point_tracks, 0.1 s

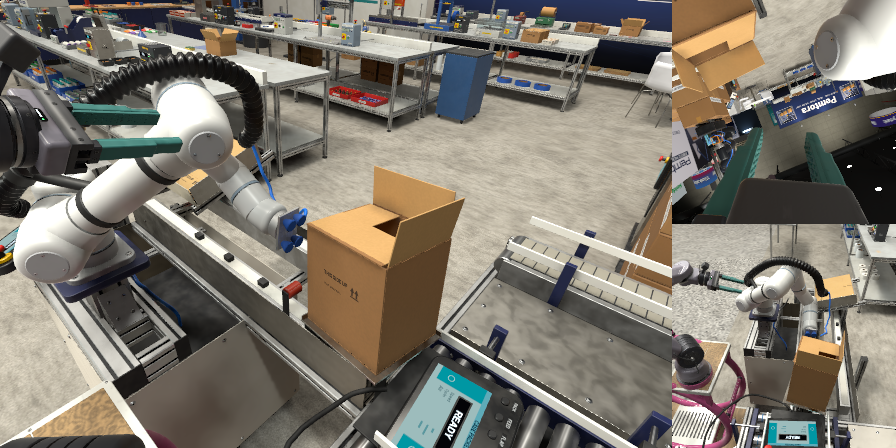R -216 -114 465, 53 -21 83, -65 -72 23, 40. Camera 1634, 4 -83 -55
0: (44.8, 131.0, 0.366)
1: (171.7, 146.7, 0.458)
2: (145.0, 113.9, 0.472)

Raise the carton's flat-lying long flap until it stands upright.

0: (98.1, 126.6, 0.391)
1: (197.8, 143.2, 0.491)
2: (190.7, 131.5, 0.496)
